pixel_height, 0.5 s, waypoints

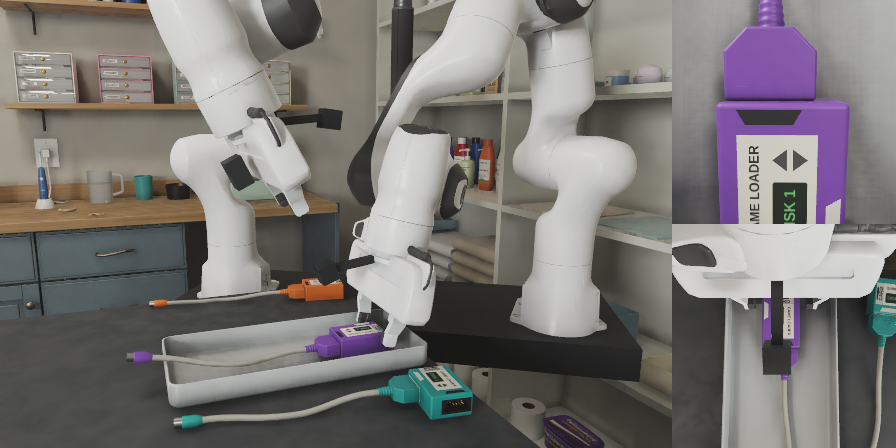R -58 102 682, 42 89 16, 35 1 -94, 54. L 56 288 731, -22 97 -9, -35 1 94, 68. Camera 322, 0 19 98, 100 0 0

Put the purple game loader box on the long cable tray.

R289199221500500500500 L389271112
